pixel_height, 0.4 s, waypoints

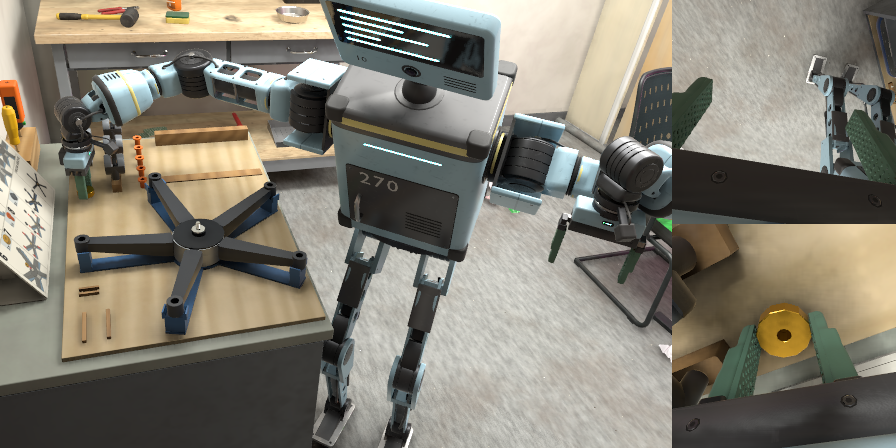R -559 897 1324, -1 100 0, 11 0 -99, 40. L 512 655 848, 0 100 0, -93 0 37, 110. Base. Camera 930, 5 58 81, 100 -9 0

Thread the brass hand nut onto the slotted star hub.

R083182052500500500460 L586264275 B500500500
